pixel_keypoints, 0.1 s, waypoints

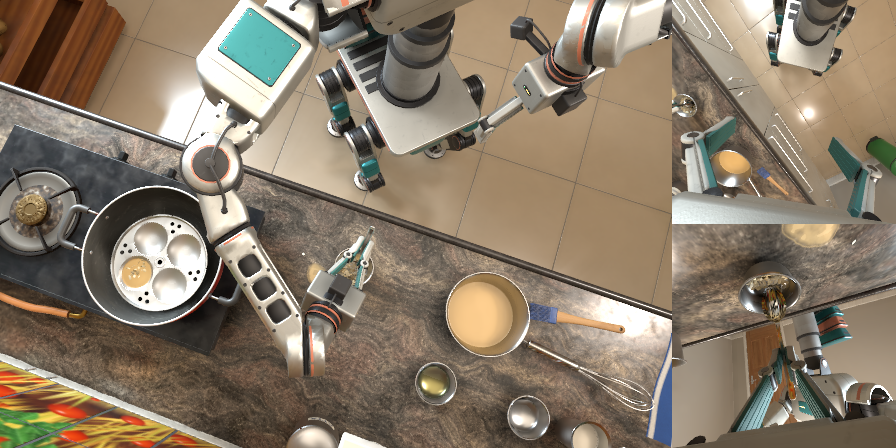R 55 48 956, 41 -62 67, -88 -47 10, 8. L 322 -185 826, 1 19 98, 90 -42 8, 144. Camera 1068, -1 -19 -98

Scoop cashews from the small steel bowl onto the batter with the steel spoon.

R507584492532533505523526504 L709294500
